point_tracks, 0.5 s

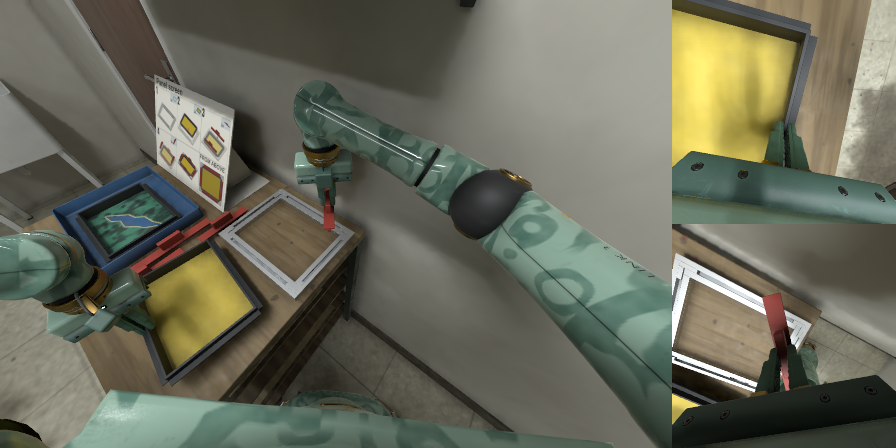R -19 -58 530, 5 60 80, 100 -7 -2, 11. L -372 197 435, 10 70 70, -72 53 -44, 4. Base. Camera 523, 0 -63 -77
0: (321.9, 155.8, 0.435)
1: (320.4, 198.9, 0.531)
2: (333.5, 198.0, 0.530)
10: (89.7, 294.6, 0.351)
11: (136.3, 328.9, 0.430)
12: (150.1, 319.7, 0.440)
base: (0.000, 0.000, 0.000)

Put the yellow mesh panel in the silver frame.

0: (321.8, 155.8, 0.435)
1: (322.7, 198.7, 0.531)
2: (331.1, 198.1, 0.530)
10: (137.4, 257.3, 0.374)
11: (175.8, 294.6, 0.456)
12: (185.7, 287.6, 0.465)
